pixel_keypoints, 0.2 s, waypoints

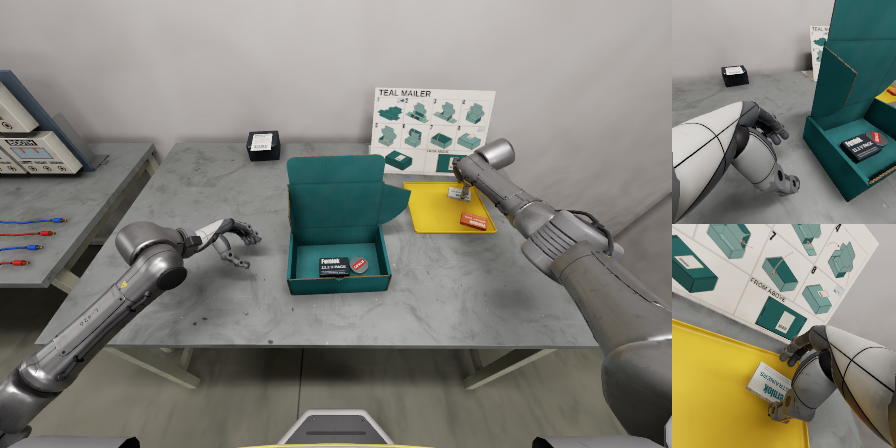R 444 -129 936, 0 65 76, 34 -71 61, 66, tips 12 10 134, 26 92 136, 7 92 135, -11 44 72. L -221 69 687, 57 56 60, -6 75 -65, 60, tips 12 -13 134, 25 -89 136, 6 -89 135, -12 -89 131. Base. Head 0 49. Camera 670, 0 -65 -76

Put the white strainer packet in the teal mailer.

R635409521621464516623437522t500500500i500500500m500500500r500500500 L374499500409560496418518503t500500500i500500500m500500500r500500499 B500500500 E500500
